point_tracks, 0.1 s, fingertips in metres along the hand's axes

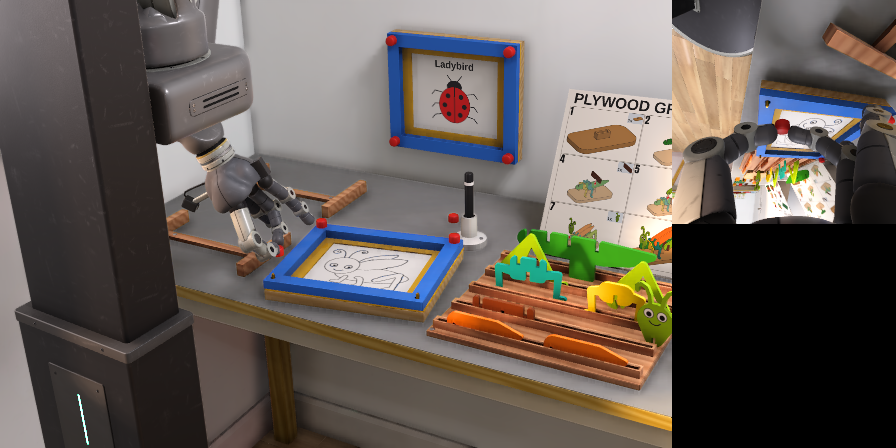R -98 40 1726, 52 80 29, 22 -45 86, 12, tips 0 -20 158, 30 108 170, 0 15 160, -30 95 176. Base. Camera 826, -6 -91 -41
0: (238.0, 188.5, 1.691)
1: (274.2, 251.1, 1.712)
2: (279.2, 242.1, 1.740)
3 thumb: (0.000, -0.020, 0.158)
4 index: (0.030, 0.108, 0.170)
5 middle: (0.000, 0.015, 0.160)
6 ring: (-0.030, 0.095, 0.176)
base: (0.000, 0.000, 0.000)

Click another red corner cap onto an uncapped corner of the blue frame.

0: (233.1, 198.7, 1.684)
1: (269.7, 260.7, 1.707)
2: (273.5, 255.0, 1.724)
3 thumb: (0.000, -0.011, 0.154)
5 middle: (0.000, 0.001, 0.153)
